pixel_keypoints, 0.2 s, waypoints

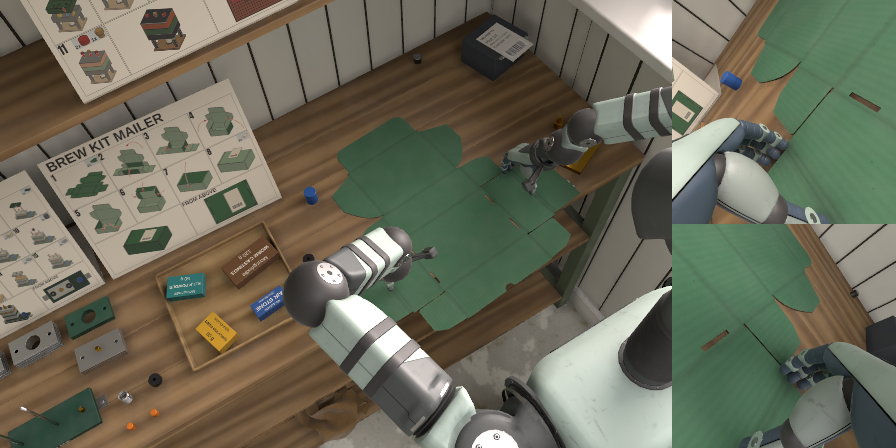R 404 -98 1358, 18 58 79, -52 -63 58, 69, tips 13 -2 105, 17 80 106, 3 79 105, -10 81 102. L 89 102 1289, 17 58 80, 53 63 -57, 69, tips 12 2 105, 18 -80 105, 3 -80 105, -10 -81 102. Base. Camera 2030, -13 -50 -85

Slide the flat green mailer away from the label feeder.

R679376505690450503661413506t500500500i500500499m500503500r500500500 L529522506548590506526551503t500500500i500499500m500501501r500500500 B491494501
